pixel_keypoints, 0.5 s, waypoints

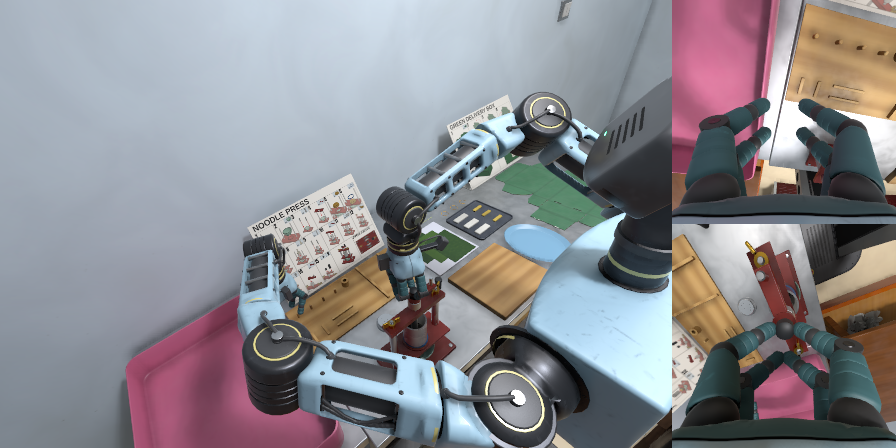R 153 147 690, 18 78 60, 23 56 -80, 15, tips 19 -15 131, 19 17 130, -19 5 131, -19 -6 130. L -123 231 824, 17 77 61, 69 -54 49, 28, tips 18 22 131, 19 -22 131, -19 -23 131, -19 23 131. Base. Camera 832, -17 -78 -61

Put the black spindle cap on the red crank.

R566542506566596496571607514t500506498i500490496m500491496r500509495 L439585501460620502444642497t500500500i500500500m500500500r500500500 B500500500
